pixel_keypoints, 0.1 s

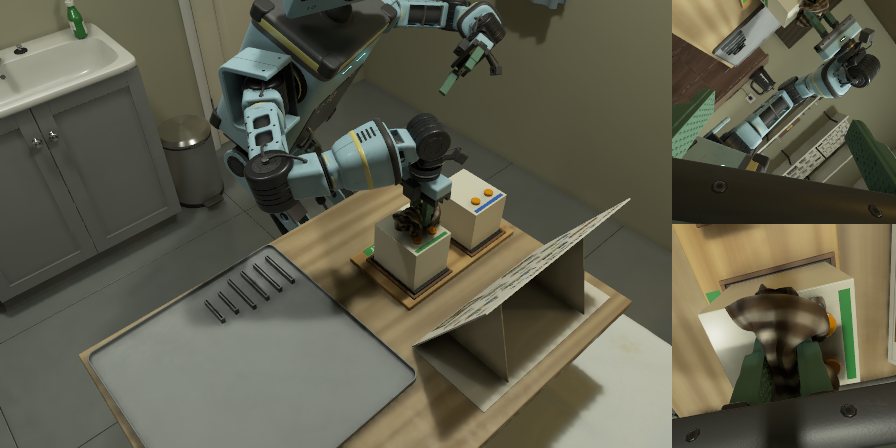R 183 -17 1258, 3 72 69, 63 52 -58, 19. L 306 -370 1481, -51 74 -44, 35 -29 -89, 110. Base. Camera 1029, -4 -72 -69

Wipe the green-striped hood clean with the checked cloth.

R591421503582481501592492505 L637240500632262500605301500 B500500500
